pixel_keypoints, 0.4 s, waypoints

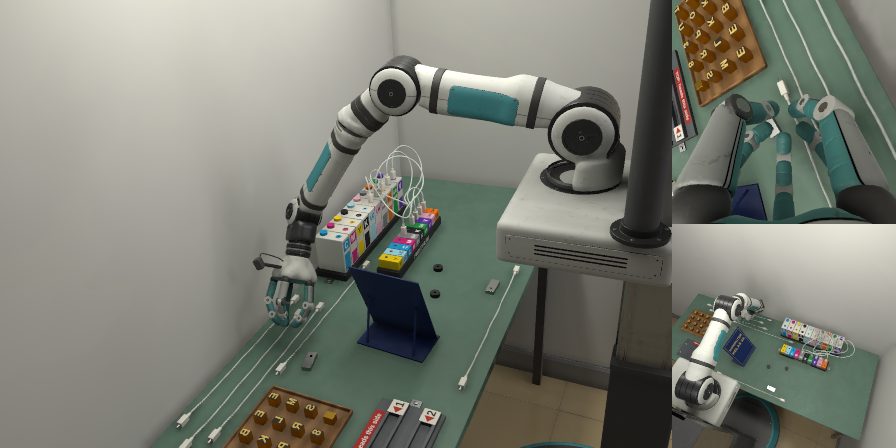R -111 223 1473, -14 98 -14, 34 18 92, 28, tips 0 -22 147, 20 -7 147, 13 18 147, -13 18 147, -21 -6 147. Base. Camera 1775, -10 -87 -48

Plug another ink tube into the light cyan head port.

R449623490442701485450701491i500500500m500500500r500500500l500500500 B500500500
